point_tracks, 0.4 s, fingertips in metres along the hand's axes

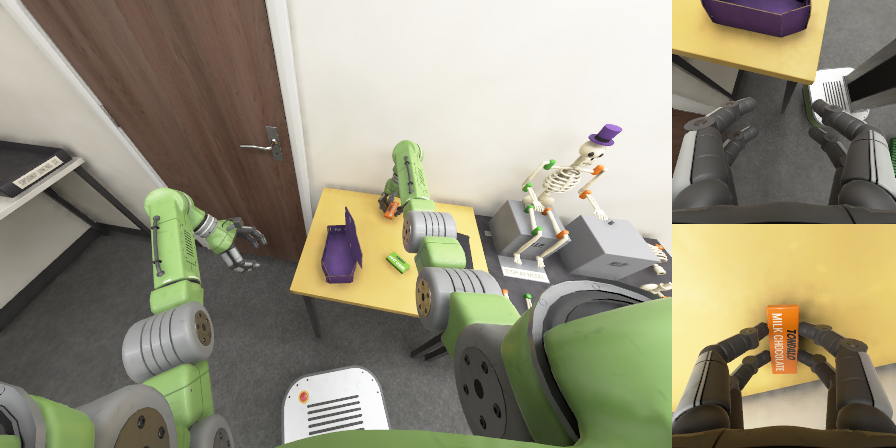R 225 -61 898, 0 62 79, -89 -36 28, 29, tips 19 -23 146, 18 22 146, -18 22 146, -18 -23 146. L -243 93 682, 58 54 62, 0 76 -65, 62, tips 18 39 146, 18 -39 147, -18 -39 147, -18 39 147. Base. Camera 1512, 0 -62 -79
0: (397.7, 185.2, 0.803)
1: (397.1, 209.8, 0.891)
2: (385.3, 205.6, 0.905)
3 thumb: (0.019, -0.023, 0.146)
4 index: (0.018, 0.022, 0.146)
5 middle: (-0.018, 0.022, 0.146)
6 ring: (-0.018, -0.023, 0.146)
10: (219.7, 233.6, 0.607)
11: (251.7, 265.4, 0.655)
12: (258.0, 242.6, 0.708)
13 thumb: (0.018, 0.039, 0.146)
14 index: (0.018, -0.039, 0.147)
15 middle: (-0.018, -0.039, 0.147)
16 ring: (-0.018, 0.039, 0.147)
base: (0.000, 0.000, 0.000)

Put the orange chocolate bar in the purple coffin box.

0: (393.1, 171.3, 0.750)
1: (390.9, 198.3, 0.839)
2: (382.2, 195.3, 0.849)
3 thumb: (0.019, -0.015, 0.144)
4 index: (0.018, 0.011, 0.142)
5 middle: (-0.018, 0.011, 0.142)
6 ring: (-0.018, -0.011, 0.142)
10: (219.8, 233.6, 0.607)
11: (251.8, 265.3, 0.655)
12: (258.1, 242.7, 0.708)
15 middle: (-0.018, -0.038, 0.147)
